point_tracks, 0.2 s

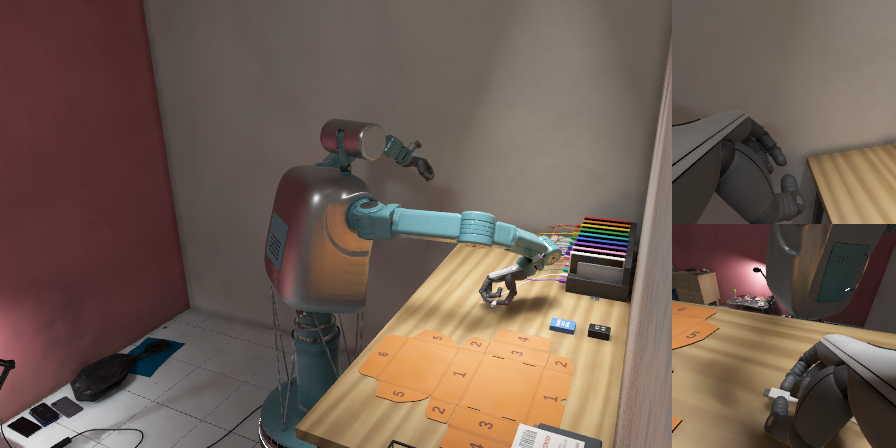R 461 239 1596, -29 93 -22, -84 -14 52, 1, tips 18 34 106, 18 58 108, 7 43 65. L 364 -167 2054, 62 78 7, -33 34 -88, 6, tips 18 -32 107, 18 -62 108, 6 -43 74. Base. Camera 804, -5 -94 -34
0: (502.1, 266.0, 1.622)
1: (496.3, 305.7, 1.591)
2: (489.1, 304.1, 1.602)
3: (0.018, 0.034, 0.106)
4: (0.018, 0.058, 0.108)
5: (0.007, 0.043, 0.065)
10: (412.4, 153.3, 2.046)
11: (431.2, 179.5, 2.043)
12: (432.5, 177.6, 2.066)
13: (0.018, -0.032, 0.107)
14: (0.018, -0.062, 0.108)
15: (0.006, -0.043, 0.074)
base: (0.000, 0.000, 0.000)

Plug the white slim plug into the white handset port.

0: (499.3, 254.5, 1.632)
1: (496.0, 294.0, 1.597)
2: (489.0, 293.0, 1.607)
3: (0.018, 0.037, 0.105)
4: (0.019, 0.054, 0.106)
5: (0.007, 0.044, 0.064)
10: (412.3, 153.3, 2.046)
11: (431.2, 179.4, 2.043)
12: (432.4, 177.6, 2.066)
13: (0.018, -0.032, 0.106)
15: (0.006, -0.044, 0.075)
base: (0.000, 0.000, -0.001)
